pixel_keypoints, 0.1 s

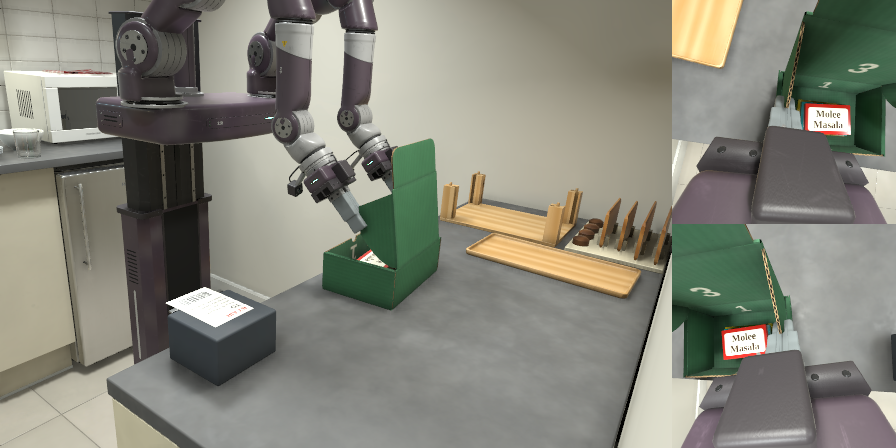R 43 0 938, 56 83 -4, -45 26 -85, 3. L 158 -54 1120, 51 85 -11, -57 24 -79, 2. Base. Camera 443, 5 -95 -31

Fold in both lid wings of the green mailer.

R480436534521504513516508520 L529411504562472504564469500 B500500500
